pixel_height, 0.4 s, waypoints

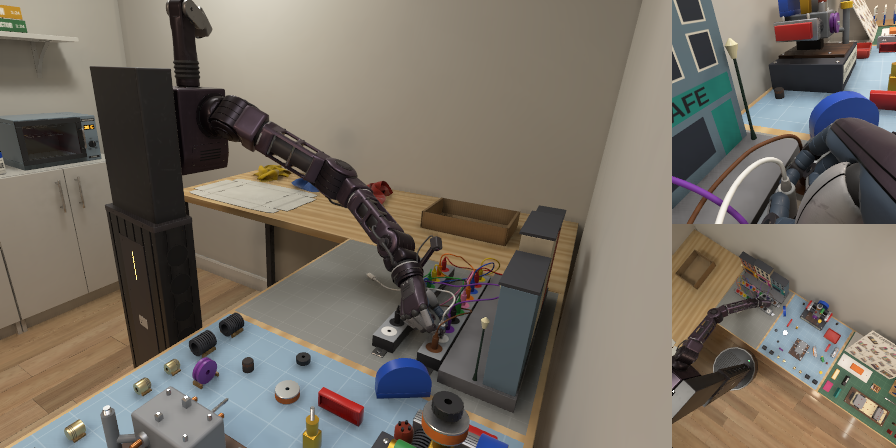R 218 447 646, 66 67 -34, -44 -2 -90, 0, tips 16 32 89, 15 50 92, 5 38 52, -9 36 47, -18 35 43. Base. Camera 490, 1 35 94, 100 -3 0

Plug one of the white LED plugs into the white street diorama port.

R444330041502484509500t501513492i503486491m500499501r500500500l501499501 B500500500
